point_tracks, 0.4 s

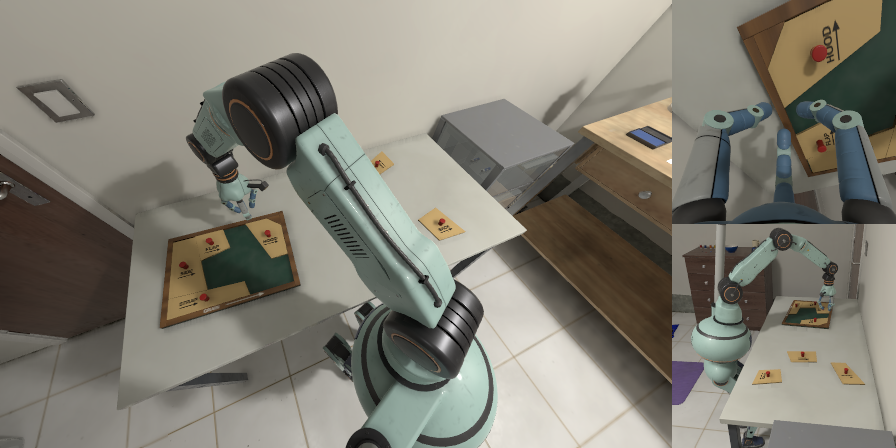R -295 -46 732, -1 56 83, -53 70 -48, 33, tips 0 -24 146, 22 13 147, -21 12 146. Base. Camera 680, 0 -55 -83
0: (230.9, 182.8, 0.633)
1: (250.6, 203.5, 0.745)
2: (238.9, 214.3, 0.720)
3: (0.000, -0.024, 0.146)
4: (0.022, 0.013, 0.147)
5: (-0.021, 0.012, 0.146)
base: (0.000, 0.000, 0.000)

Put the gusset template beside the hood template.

0: (273.0, 165.5, 0.671)
1: (286.5, 187.6, 0.783)
2: (275.8, 197.1, 0.759)
4: (0.022, 0.012, 0.147)
